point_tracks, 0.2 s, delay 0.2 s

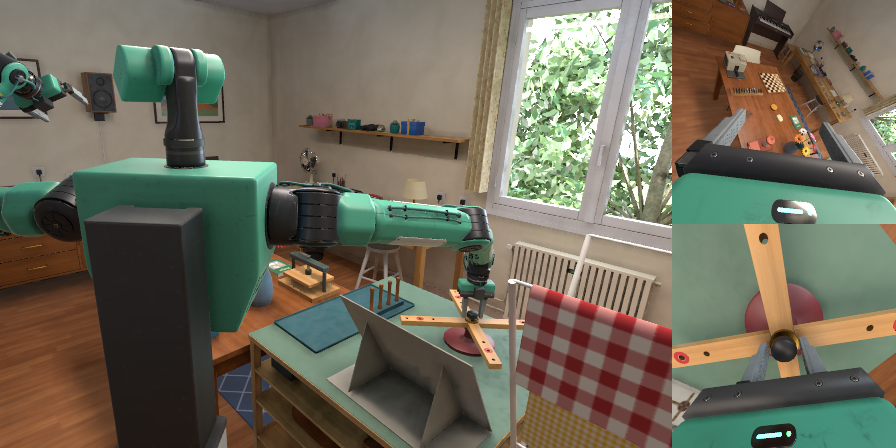R 464 306 1380, -3 96 29, 100 3 -1, 45. L -786 -332 1173, 3 16 99, 91 -42 4, 110. Base. Camera 786, 3 -96 -29
0: (475.9, 280.6, 1.346)
1: (461.8, 312.6, 1.381)
2: (481.0, 313.3, 1.380)
10: (31.3, 87.7, 1.054)
11: (84.1, 99.0, 1.175)
12: (41.8, 117.1, 1.170)
base: (0.000, 0.000, 0.000)

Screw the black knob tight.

0: (475.8, 280.7, 1.345)
1: (467.2, 316.5, 1.356)
2: (475.3, 309.6, 1.403)
10: (31.3, 87.7, 1.054)
11: (84.1, 99.0, 1.175)
12: (41.9, 117.1, 1.170)
